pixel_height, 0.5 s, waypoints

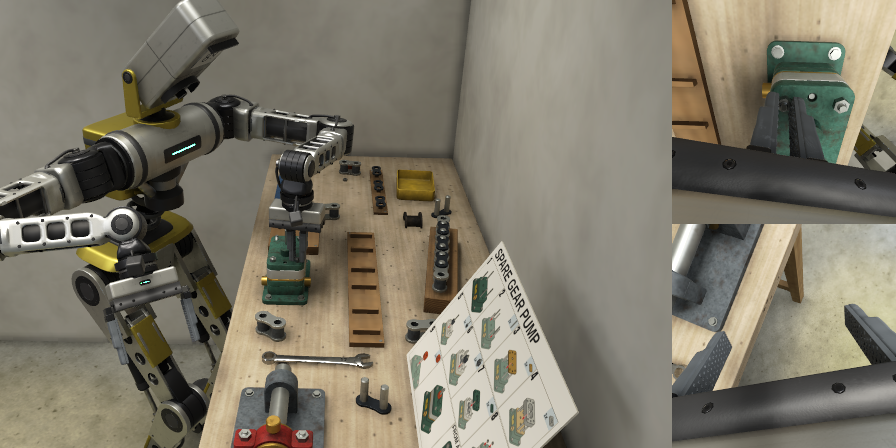R -278 693 866, 31 81 -50, -85 0 -53, 110. L -67 723 1220, 0 100 0, -98 0 21, 12. Base. Camera 826, 1 47 88, 100 -2 0

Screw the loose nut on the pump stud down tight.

R159344133500500500501 L297254103501627500488 B500500500
